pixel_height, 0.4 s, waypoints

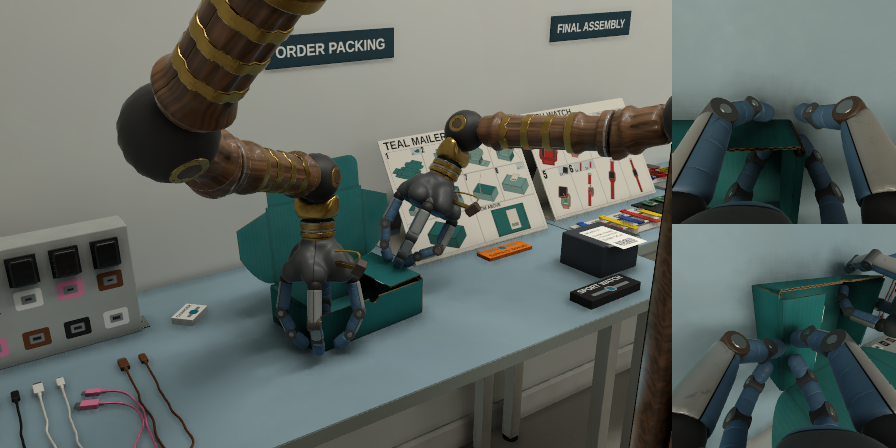R 109 497 1176, -48 83 -28, -87 -43 24, 14, tips 0 -12 175, 24 0 182, 0 22 181, -34 0 180. L -47 565 990, -1 98 -19, -11 -19 -98, 41, tips 0 31 179, 31 0 179, -1 -30 178, -30 0 179. Base. Camera 590, -1 34 94, 100 4 0

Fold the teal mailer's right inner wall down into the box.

R398258092500500500506t500481504i488499499m500488498r500500500 L321342016498500500538t500500500i500500500m503462509r500500500 B500500500
